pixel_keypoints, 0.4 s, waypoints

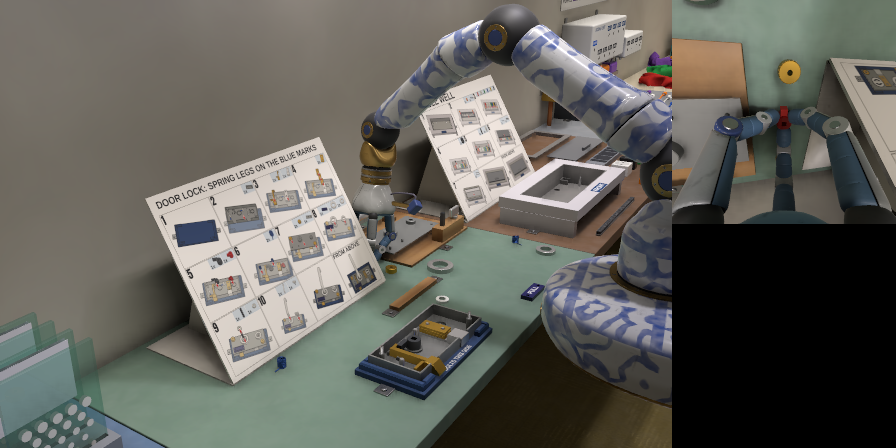R 65 64 1448, -8 97 21, -88 3 -48, 13, tips 0 -14 146, 12 7 146, -13 7 146. Base. Camera 1426, -2 -93 -36

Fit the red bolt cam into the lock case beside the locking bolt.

R537447496535535494527537498t500507496i490495495m510494494 B500500500
